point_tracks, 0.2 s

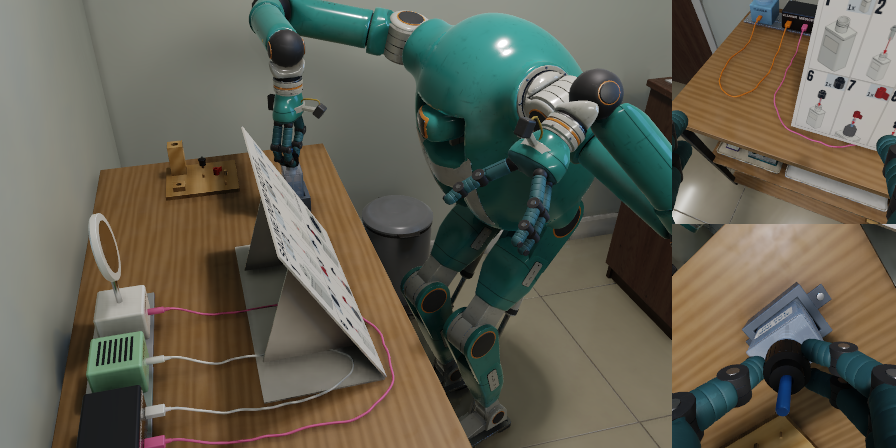R -96 -147 1364, 1 84 55, -37 51 -77, 23, tips 0 -20 145, 12 20 146, -12 20 146. L 214 -10 899, -67 75 -1, -50 -44 75, 126, tips 0 75 145, 12 -74 147, -12 -74 147. Base. Camera 1542, -2 -84 -55
0: (288.0, 102.5, 1.298)
1: (294.8, 150.6, 1.380)
2: (286.4, 159.1, 1.347)
3: (0.000, -0.020, 0.145)
4: (0.012, 0.020, 0.146)
5: (-0.012, 0.020, 0.146)
10: (541.5, 153.4, 0.900)
11: (452.6, 195.3, 0.953)
12: (522.4, 239.9, 0.844)
13: (0.000, 0.075, 0.145)
14: (0.012, -0.074, 0.147)
15: (-0.012, -0.074, 0.147)
base: (0.000, 0.000, 0.000)

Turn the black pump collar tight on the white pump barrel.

0: (287.9, 102.9, 1.299)
1: (295.8, 153.2, 1.372)
2: (285.6, 157.3, 1.357)
3: (0.000, -0.008, 0.141)
4: (0.012, 0.009, 0.143)
5: (-0.012, 0.012, 0.144)
10: (541.5, 153.1, 0.899)
11: (452.6, 195.1, 0.953)
12: (522.3, 239.6, 0.844)
